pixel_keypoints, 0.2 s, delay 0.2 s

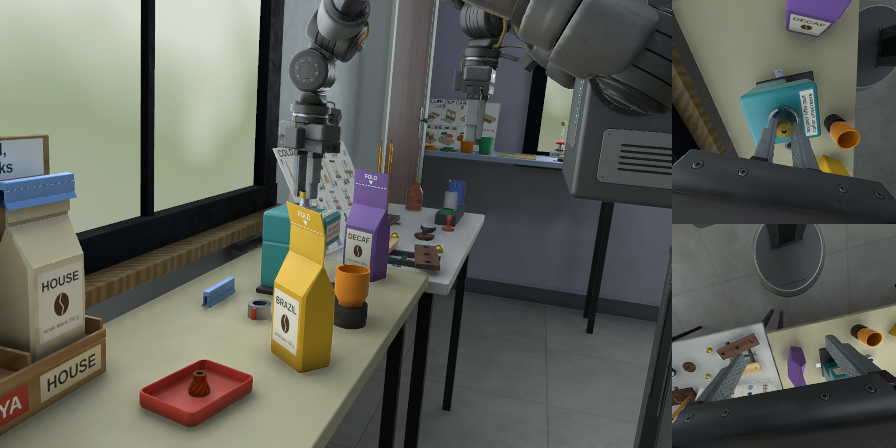R 257 -169 1143, -7 98 21, -31 18 -93, 110. L -54 -59 1096, -7 98 21, 73 19 -65, 20. Base. Camera 364, 7 -98 -21

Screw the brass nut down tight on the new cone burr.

R643266500639362500632366500 L473349500474451509464449491
